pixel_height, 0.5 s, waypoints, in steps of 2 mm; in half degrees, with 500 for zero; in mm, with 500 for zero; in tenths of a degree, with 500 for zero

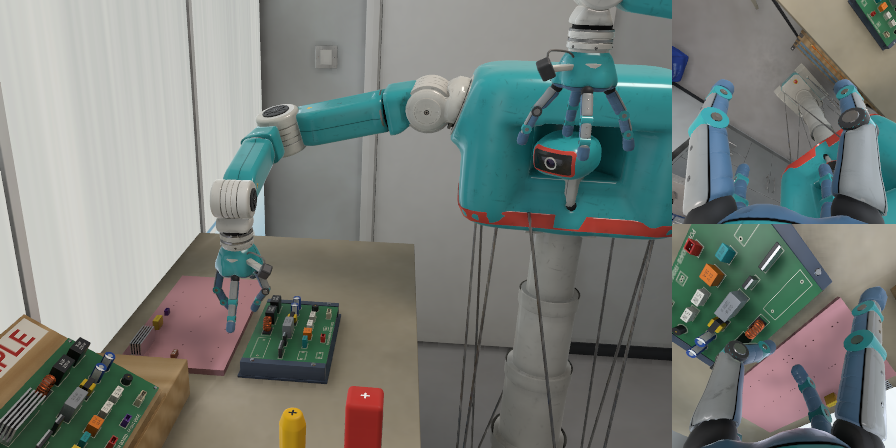R -166 568 1063, 3 100 6, -100 2 9, 29, tips 0 -21 124, 92 0 112, 0 21 124, -96 0 109. L 349 209 905, 0 100 0, -98 0 19, 126, tips 0 73 123, 73 0 123, 0 -73 123, -73 0 123. Base. Camera 1512, 1 35 94, 100 -2 0

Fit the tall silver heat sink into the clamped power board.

R199297471499497501500t500500500i503500497m500500500r500500501 L574140652 B500500500
